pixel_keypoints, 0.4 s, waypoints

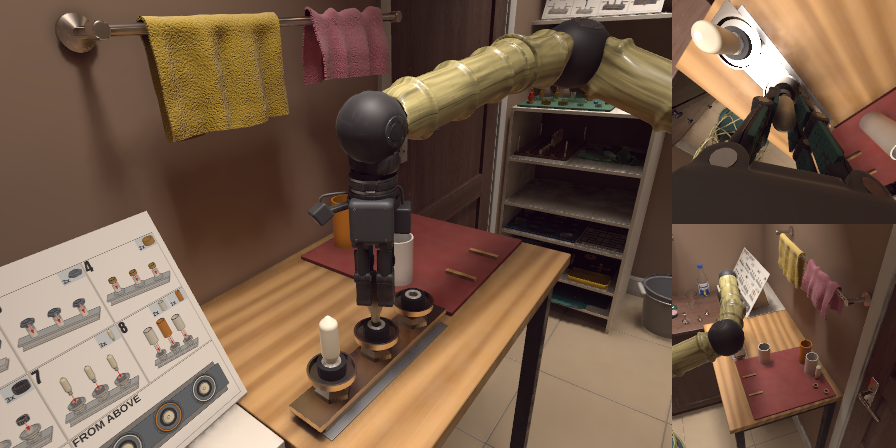R 57 92 630, 6 91 41, 17 -42 89, 22. Camera 1315, -6 -91 -41

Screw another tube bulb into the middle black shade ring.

R537484500537607508542588493
